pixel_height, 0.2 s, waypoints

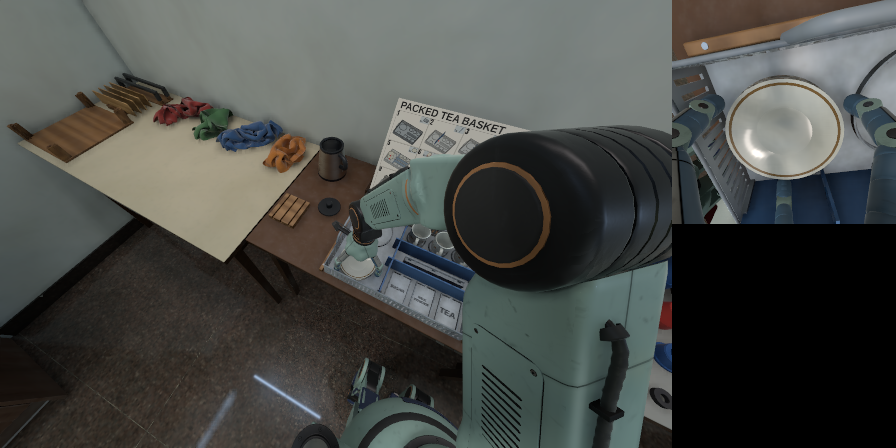R 70 659 282, -2 100 -1, 92 2 38, 127, tips 0 -71 147, 62 36 147, -62 36 147. Base. Head 28 58. Camera 698, 0 85 53, 100 0 0

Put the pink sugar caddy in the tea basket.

R362254082500502500501t500500500i500500500m500500500
